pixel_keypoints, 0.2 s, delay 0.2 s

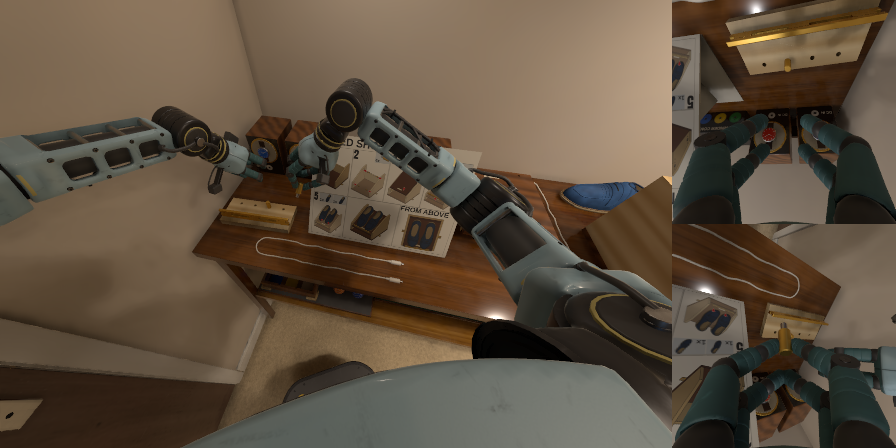R -85 -110 549, -49 41 77, -87 -16 -47, 6, tips 18 -10 129, 19 13 131, -19 5 127, -19 -5 127. L -226 -147 609, 19 7 98, -94 -27 20, 33, tips 18 25 131, 19 -24 131, -19 -23 131, -19 24 131. Base. Camera 591, 0 -60 -80

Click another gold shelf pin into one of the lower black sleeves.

R487362422472425435464421446t500531478i500455460m500464467r500535467 L404433665419445635436451635i500500500m500500500r500500500 B500500500
